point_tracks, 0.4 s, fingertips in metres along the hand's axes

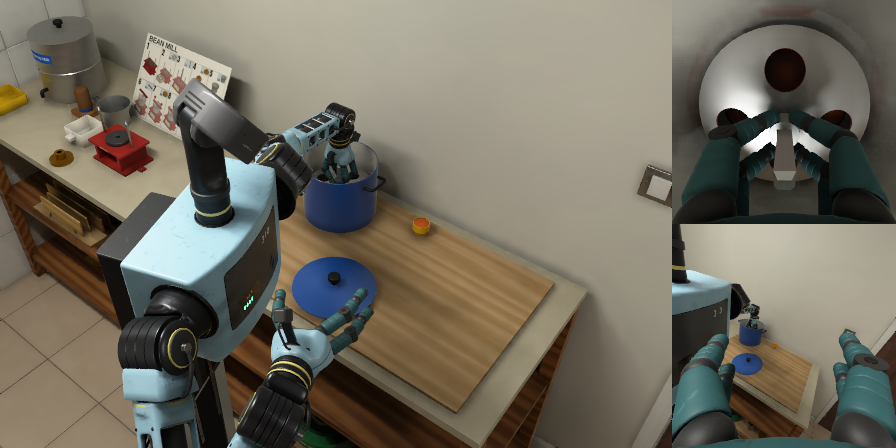R -21 123 1023, 28 -56 78, 93 -5 -36, 112, tips 19 -66 131, 19 66 131, -19 66 131, -19 -66 131. L 11 -129 2007, 1 74 68, 78 42 -46, 9, tips 19 12 130, 19 -13 130, -19 -9 130, -19 9 130. Base. Camera 1363, 0 -75 -66
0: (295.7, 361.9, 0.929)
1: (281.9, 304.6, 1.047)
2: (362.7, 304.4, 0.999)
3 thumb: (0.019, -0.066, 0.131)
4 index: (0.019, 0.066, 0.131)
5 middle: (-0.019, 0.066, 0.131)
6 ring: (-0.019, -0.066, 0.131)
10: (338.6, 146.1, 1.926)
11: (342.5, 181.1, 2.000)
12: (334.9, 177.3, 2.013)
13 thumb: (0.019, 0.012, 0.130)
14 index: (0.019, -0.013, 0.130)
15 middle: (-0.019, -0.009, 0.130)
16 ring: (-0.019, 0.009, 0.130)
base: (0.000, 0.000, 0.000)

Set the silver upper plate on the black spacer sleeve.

0: (296.0, 361.6, 0.929)
1: (282.2, 304.4, 1.047)
2: (362.9, 304.1, 0.999)
10: (338.5, 142.3, 1.917)
11: (348.0, 180.2, 1.982)
12: (329.3, 171.1, 2.014)
13 thumb: (0.018, 0.038, 0.130)
14 index: (0.019, -0.037, 0.130)
15 middle: (-0.019, -0.037, 0.130)
16 ring: (-0.019, 0.038, 0.130)
